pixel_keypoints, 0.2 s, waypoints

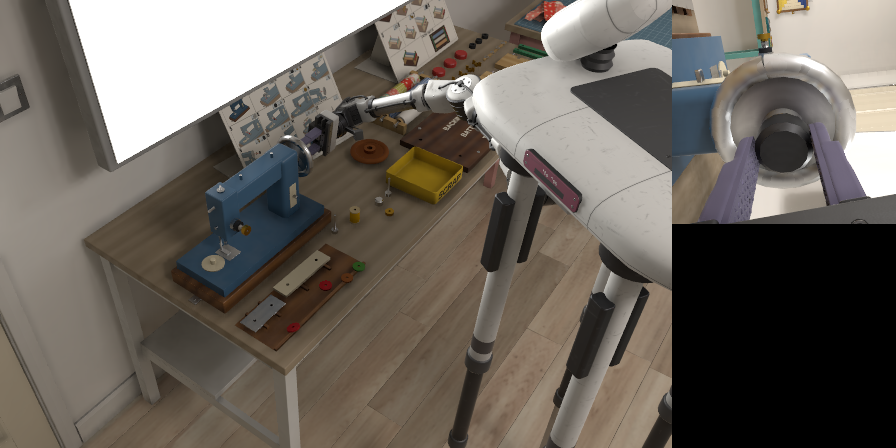R -86 -193 1815, -60 53 -60, 10 -69 -71, 38. Base. Camera 1266, 0 -75 -66

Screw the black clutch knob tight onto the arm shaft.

R494357500465400499467377502
